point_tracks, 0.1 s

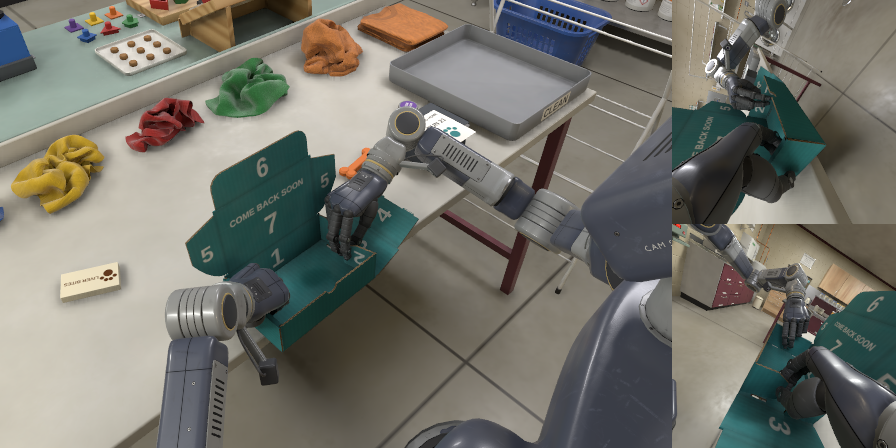R 23 45 994, -15 92 36, -70 15 -69, 0, tips 17 47 121, 23 57 125, 6 55 125, -10 43 56, -22 42 51. L -125 144 896, -28 42 86, -70 52 -48, 18, tips 16 -35 123, 24 -69 125, 6 -67 125, -10 -42 59, -21 -41 53. Base. Camera 1555, 0 -72 -69
0: (359.3, 184.1, 0.951)
1: (351.8, 247.6, 1.001)
2: (343.9, 249.7, 0.987)
3: (0.017, 0.047, 0.121)
4: (0.023, 0.057, 0.125)
5: (0.006, 0.055, 0.125)
6: (-0.010, 0.043, 0.056)
7: (-0.022, 0.042, 0.051)
10: (269.7, 290.4, 0.792)
11: (246.5, 321.3, 0.887)
12: (264.9, 307.0, 0.905)
13: (0.016, -0.035, 0.123)
14: (0.024, -0.069, 0.125)
15: (0.006, -0.067, 0.125)
16: (-0.010, -0.042, 0.059)
17: (-0.021, -0.041, 0.053)
base: (0.000, 0.000, 0.000)

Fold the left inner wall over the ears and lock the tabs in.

0: (359.1, 185.2, 0.953)
1: (352.0, 248.6, 1.003)
2: (344.1, 250.8, 0.989)
3: (0.019, 0.063, 0.113)
4: (0.021, 0.045, 0.120)
5: (0.005, 0.045, 0.119)
6: (-0.011, 0.043, 0.056)
10: (261.7, 296.5, 0.787)
11: (249.0, 318.9, 0.892)
12: (259.4, 310.7, 0.900)
13: (0.018, -0.053, 0.115)
14: (0.022, -0.055, 0.122)
15: (0.006, -0.056, 0.121)
16: (-0.010, -0.042, 0.058)
17: (-0.021, -0.041, 0.052)
